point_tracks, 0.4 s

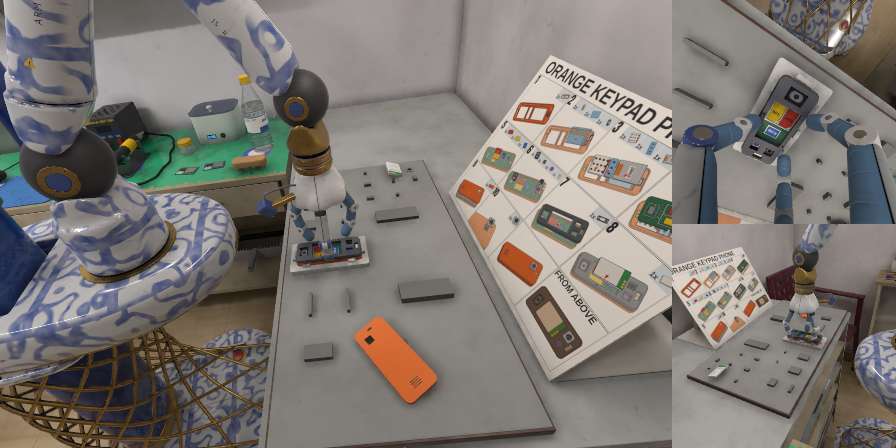R -15 26 612, 12 77 63, -6 -63 78, 59, tips 0 -38 146, 32 18 147, -32 19 146. Base. Camera 453, -12 -77 -63
0: (315.8, 181.4, 0.537)
1: (327.3, 252.9, 0.581)
2: (325.7, 223.9, 0.643)
3: (0.000, -0.038, 0.146)
4: (0.032, 0.018, 0.147)
5: (-0.032, 0.019, 0.146)
base: (0.000, 0.000, 0.000)

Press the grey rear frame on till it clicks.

0: (315.4, 178.9, 0.534)
1: (327.0, 251.1, 0.579)
2: (325.4, 222.0, 0.640)
3: (0.000, -0.037, 0.146)
4: (0.032, 0.019, 0.147)
5: (-0.032, 0.018, 0.146)
